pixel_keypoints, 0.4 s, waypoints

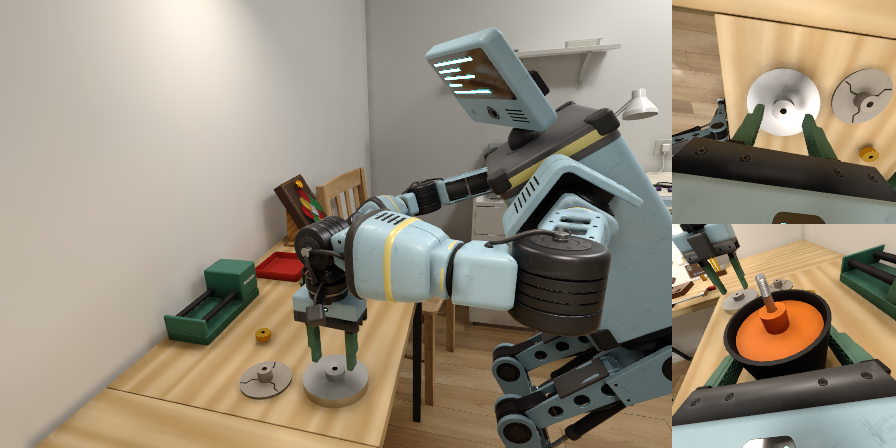R -24 144 916, -36 63 -69, -91 -8 40, 103. L -4 225 666, 6 95 32, -91 -7 40, 54. Base. Camera 479, -6 -95 -32

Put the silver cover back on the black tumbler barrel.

R507539500512596501467585498 L493620509478704509518719510
